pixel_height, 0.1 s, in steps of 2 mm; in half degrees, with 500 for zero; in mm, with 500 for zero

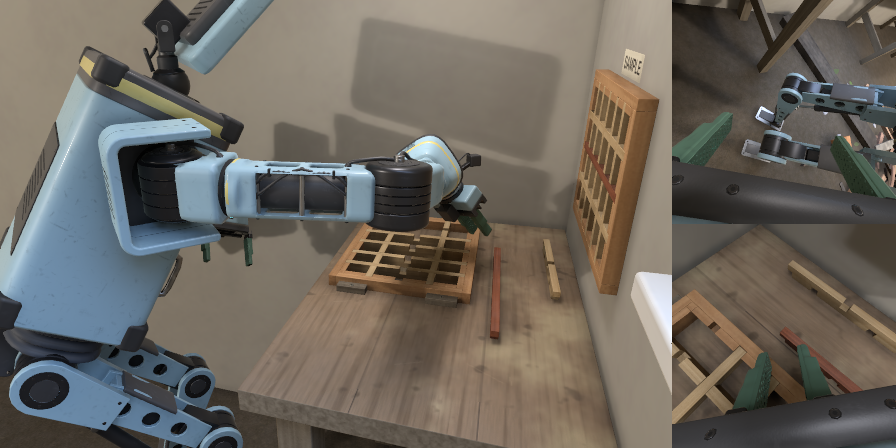R 304 439 1025, 60 77 19, 54 -22 -81, 30. L -288 570 1165, 13 71 -69, -74 -39 -54, 110. Camera 1300, -1 38 92, 100 2 0

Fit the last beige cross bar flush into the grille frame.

R492231430496482498500 L227258365
